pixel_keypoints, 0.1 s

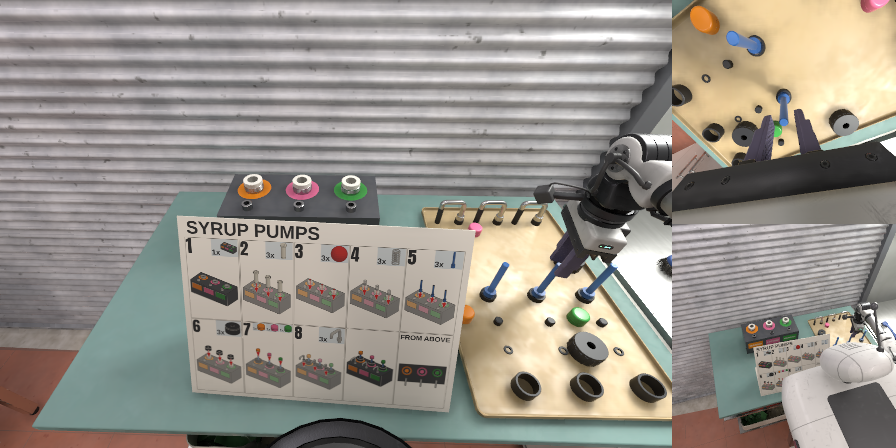R 417 73 577, 0 72 70, 27 -67 69, 28. Base. Camera 566, 0 -72 -69

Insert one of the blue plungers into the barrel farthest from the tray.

R756494517720569532718557498 B500500500
